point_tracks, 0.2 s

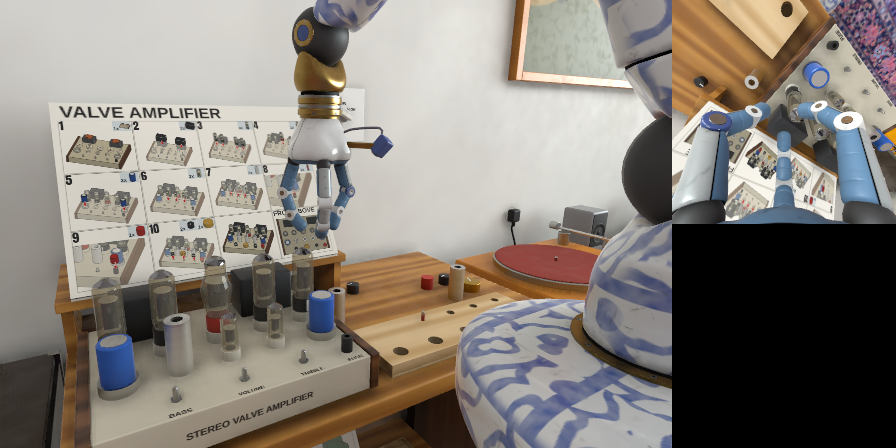R -26 -1 618, -2 97 25, -76 15 -64, 37, tips 0 -26 147, 23 13 147, -23 13 147. Base. Camera 1151, 1 -97 -25
0: (318.4, 138.4, 0.588)
1: (332.1, 219.5, 0.636)
2: (301.7, 225.2, 0.600)
3: (0.000, -0.026, 0.147)
4: (0.023, 0.013, 0.147)
5: (-0.023, 0.013, 0.147)
base: (0.000, 0.000, 0.000)

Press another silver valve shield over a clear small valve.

0: (331.1, 145.0, 0.631)
1: (344.2, 220.2, 0.680)
2: (316.2, 226.0, 0.644)
